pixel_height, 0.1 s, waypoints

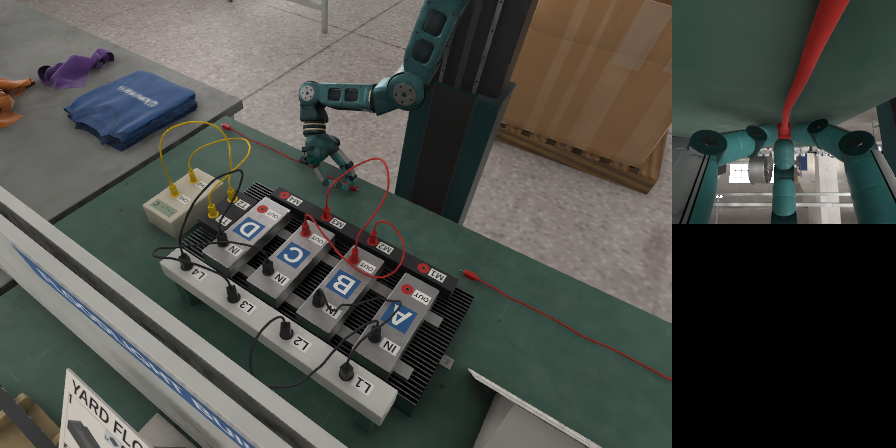R 56 751 831, 64 63 -43, 74 -39 54, 7, tips 0 -14 151, 13 8 151, -6 3 151. Base. Camera 769, 2 74 67, 100 -3 0

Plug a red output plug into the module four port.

R349182016500500500493t500506497i491495495m509494495 B500500500
